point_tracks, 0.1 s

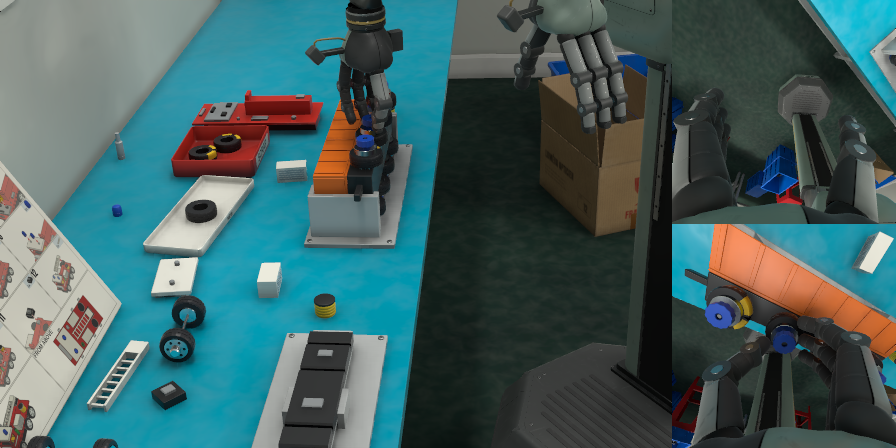R 55 -169 1635, 6 87 48, -38 -42 82, 32, tips 0 -25 145, 23 24 146, 0 24 147, -23 24 146. L 270 -154 1246, 7 87 49, -49 -39 78, 126, tips 0 76 145, 23 -74 147, 0 -74 147, -23 -74 147. Base. Camera 808, -7 -87 -49
0: (366.1, 42.3, 1.577)
1: (376.7, 121.1, 1.614)
2: (363.0, 109.8, 1.657)
3: (0.000, -0.025, 0.145)
4: (0.023, 0.024, 0.146)
5: (0.000, 0.024, 0.147)
6: (-0.023, 0.024, 0.146)
10: (564.2, -3.2, 1.187)
11: (522.4, 77.3, 1.303)
12: (602.5, 113.7, 1.189)
13: (0.000, 0.076, 0.145)
14: (0.023, -0.074, 0.147)
15: (0.000, -0.074, 0.147)
16: (-0.023, -0.074, 0.147)
base: (0.000, 0.000, 0.000)

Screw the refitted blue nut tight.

0: (366.4, 42.6, 1.579)
1: (383.7, 119.1, 1.620)
2: (357.3, 112.2, 1.652)
3: (0.000, -0.027, 0.145)
4: (0.023, 0.023, 0.146)
10: (563.9, -3.1, 1.188)
11: (522.2, 77.3, 1.303)
12: (602.3, 113.8, 1.189)
